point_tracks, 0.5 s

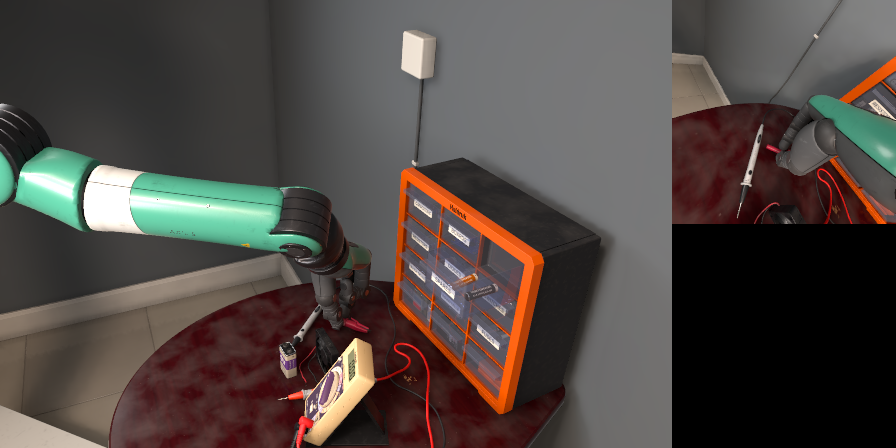R 9 142 915, 0 86 50, 56 -42 71, 0, tips 21 45 153, 24 71 155, 9 54 82. Camera 610, 0 -86 -50
0: (340.9, 248.9, 0.855)
1: (337.1, 316.0, 0.908)
2: (344.1, 309.3, 0.922)
3: (0.021, 0.045, 0.153)
4: (0.024, 0.071, 0.155)
5: (0.009, 0.054, 0.082)

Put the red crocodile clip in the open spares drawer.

0: (349.6, 204.3, 0.804)
1: (344.0, 277.6, 0.858)
2: (352.3, 271.4, 0.872)
3: (0.023, 0.054, 0.151)
4: (0.025, 0.063, 0.152)
5: (0.009, 0.055, 0.079)
